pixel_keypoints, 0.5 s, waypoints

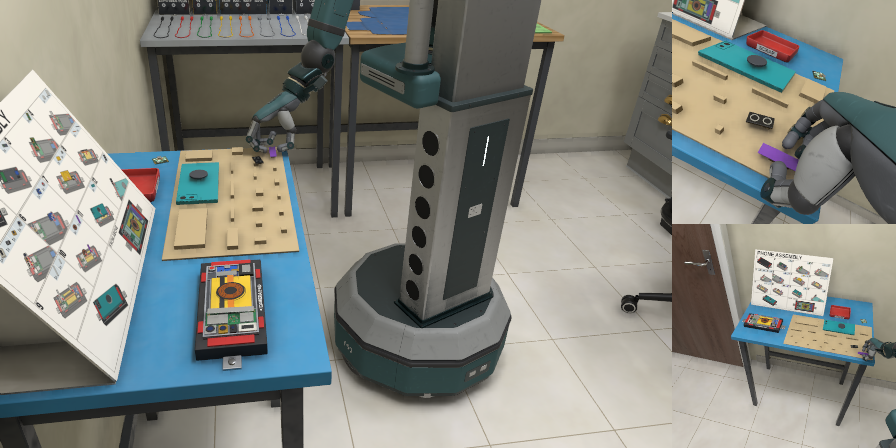R -139 -153 1259, 5 99 14, -99 7 -15, 10, tips 18 29 106, 18 65 108, 6 44 74. Base. Camera 542, 3 -85 -53

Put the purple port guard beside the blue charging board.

R433312500441395500430396501t500504500i500493500m500499500 B500500500
